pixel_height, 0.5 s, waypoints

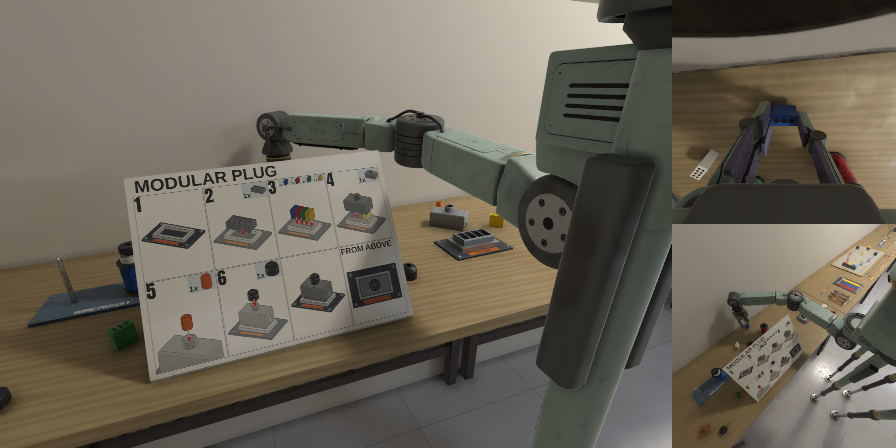R -156 346 889, 0 100 0, 98 0 21, 33. Base. Camera 390, -2 38 92, 100 5 0

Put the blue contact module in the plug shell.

R294195110500528500495 B500500500
